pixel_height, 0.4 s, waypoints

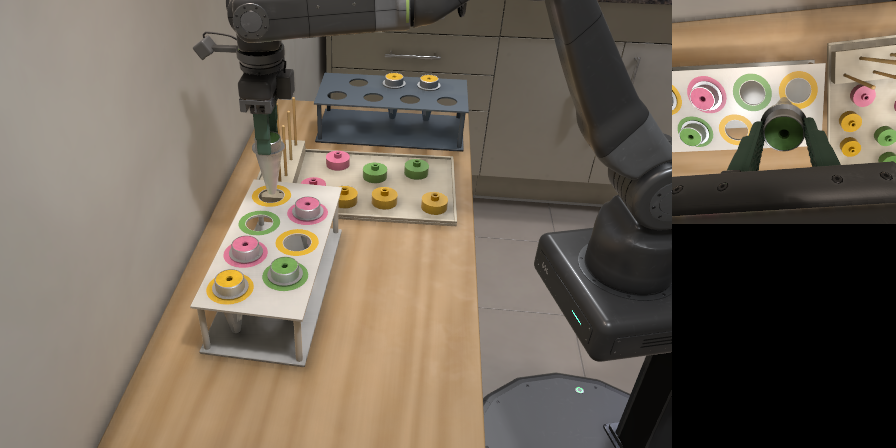R -111 513 913, 0 100 0, 13 0 99, 41. Base. Camera 737, 0 60 80, 100 1 0

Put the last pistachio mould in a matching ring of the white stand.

R253156222500500500460
